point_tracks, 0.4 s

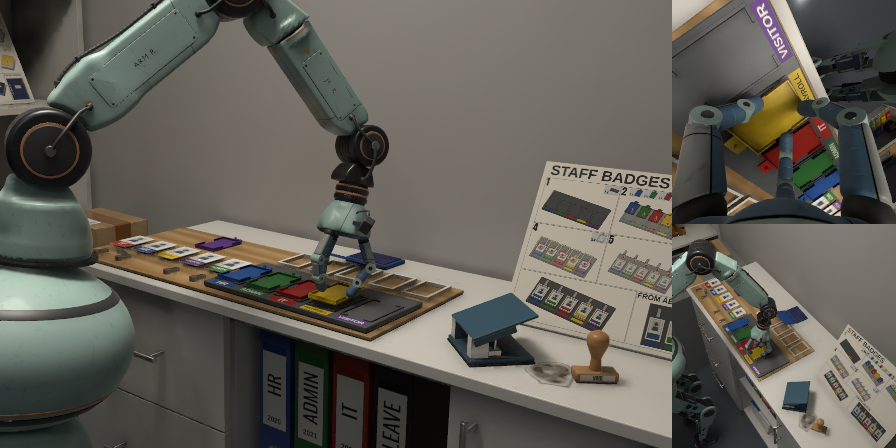R -8 108 1388, -21 98 -2, -97 -21 12, 47, tips 0 -35 146, 22 13 144, -29 20 146. Base. Camera 477, 2 -97 -23
0: (345.1, 217.9, 1.390)
1: (349.3, 289.2, 1.384)
2: (311.9, 280.8, 1.392)
3: (0.000, -0.035, 0.146)
4: (0.022, 0.013, 0.144)
5: (-0.029, 0.020, 0.146)
base: (0.000, 0.000, 0.000)

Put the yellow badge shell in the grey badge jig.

0: (345.2, 219.0, 1.388)
1: (345.1, 289.4, 1.386)
2: (315.9, 282.5, 1.394)
3: (0.000, -0.029, 0.145)
5: (-0.023, 0.013, 0.143)
